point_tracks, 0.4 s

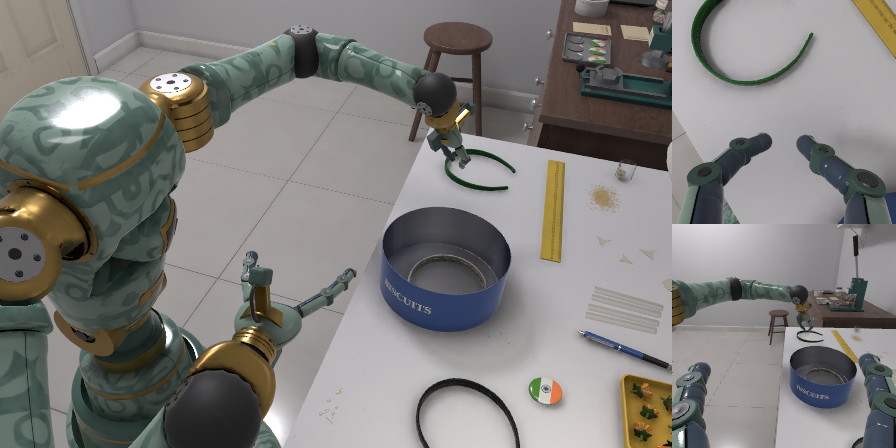R -35 41 541, 30 -57 77, 95 15 -27, 83, tips 0 -50 96, 0 49 97. L 216 -114 1031, 36 52 78, 56 55 -62, 14, tips 0 13 97, 0 -12 97. Camera 1436, 0 -76 -65
0: (243.8, 362.5, 0.449)
1: (247.8, 257.7, 0.555)
2: (350.2, 276.0, 0.527)
3: (0.000, -0.050, 0.096)
4: (0.000, 0.049, 0.097)
10: (441.2, 115.7, 0.937)
11: (462.1, 164.4, 1.020)
12: (449.0, 155.3, 1.041)
13: (0.000, 0.013, 0.097)
14: (0.000, -0.012, 0.097)

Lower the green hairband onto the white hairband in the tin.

0: (244.1, 362.4, 0.449)
1: (248.1, 257.6, 0.555)
2: (350.5, 275.9, 0.528)
10: (448.9, 99.1, 1.014)
11: (461.5, 139.0, 1.112)
12: (445.4, 133.8, 1.126)
